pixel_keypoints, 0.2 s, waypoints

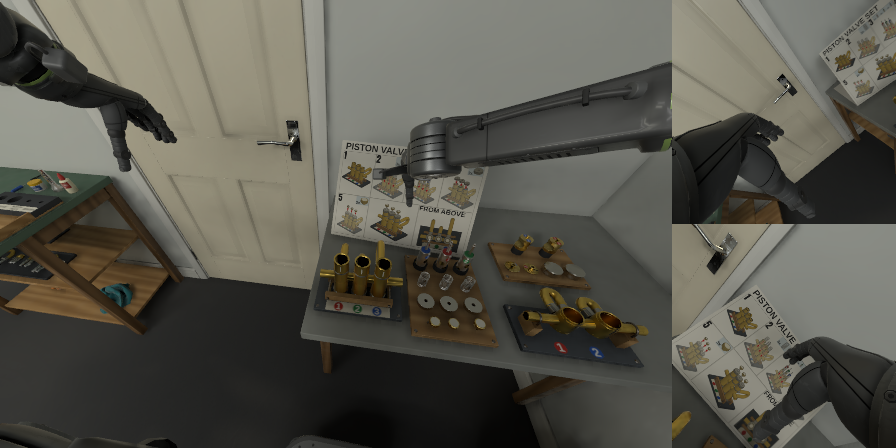R 161 -88 530, 15 54 83, 8 -84 53, 81, tips 13 -11 103, 20 89 104, 5 90 105, -9 34 56, -18 32 50. L -303 -120 382, 0 73 68, -15 67 -72, 81, tips 13 10 103, 18 -89 104, 3 -90 105, -11 -90 102, -24 -88 86. Base. Camera 559, 0 -73 -68

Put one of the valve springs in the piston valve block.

R607400497581493474601454473t500500500i500500500m500500500r500500500l500500500 L263255499289411500334369499
